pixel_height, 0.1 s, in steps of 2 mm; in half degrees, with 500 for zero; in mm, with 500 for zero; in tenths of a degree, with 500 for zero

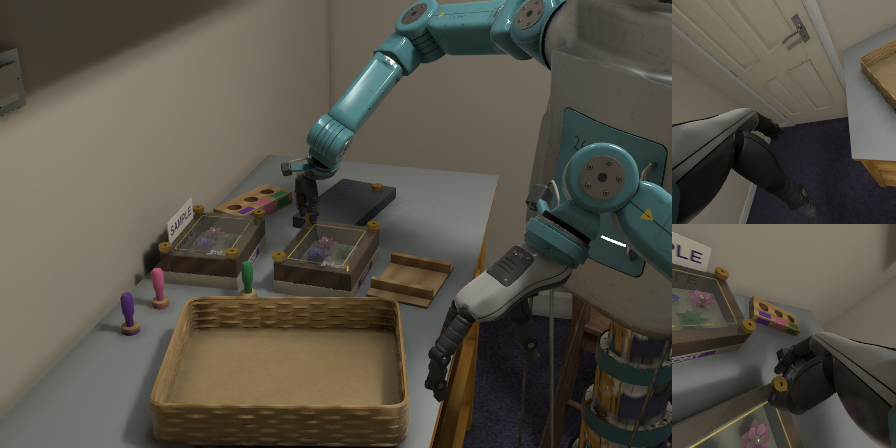R -58 684 1531, 0 100 1, -28 -1 96, 25, tips 13 27 124, 24 66 125, 7 68 124. L 150 491 708, 0 100 0, 90 0 43, 96, tips 15 12 123, 21 -106 124, 4 -106 125. Base. Camera 1547, 0 42 91, 100 1 0

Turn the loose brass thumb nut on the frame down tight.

R309213431500444500501t502501500i500500500m500499500 L484366528 B500500500
